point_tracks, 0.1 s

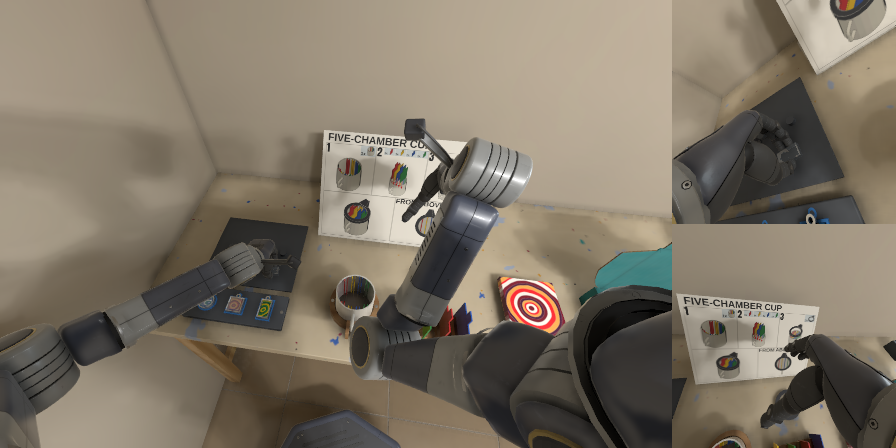R 166 -50 580, -31 43 85, 59 -61 53, 96, tips 15 -12 123, 21 106 124, 4 106 125, -13 107 122, -28 104 102. L -175 120 793, 0 63 78, 3 78 -63, 19, tips 15 -29 124, 24 -63 125, 7 -63 125, -10 -40 64, -21 -39 58. Base. Camera 1516, 0 -63 -78
0: (461.6, 159.9, 0.478)
1: (406.4, 215.0, 0.549)
2: (432.4, 181.1, 0.610)
3: (0.015, -0.012, 0.123)
4: (0.021, 0.106, 0.124)
5: (0.004, 0.106, 0.125)
6: (-0.013, 0.107, 0.122)
7: (-0.028, 0.104, 0.102)
10: (260.9, 241.8, 0.700)
11: (268.8, 274.3, 0.781)
12: (270.5, 261.6, 0.806)
13: (0.015, -0.029, 0.124)
14: (0.024, -0.063, 0.125)
15: (0.007, -0.063, 0.125)
16: (-0.010, -0.040, 0.064)
17: (-0.021, -0.039, 0.058)
base: (0.000, 0.000, 0.000)

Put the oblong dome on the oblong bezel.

0: (461.7, 159.9, 0.478)
1: (406.4, 215.0, 0.549)
2: (432.3, 181.2, 0.610)
10: (260.2, 240.0, 0.694)
11: (268.5, 270.4, 0.780)
12: (269.6, 262.6, 0.795)
13: (0.016, -0.036, 0.123)
14: (0.023, -0.060, 0.125)
15: (0.007, -0.060, 0.124)
16: (-0.010, -0.040, 0.061)
17: (-0.021, -0.039, 0.056)
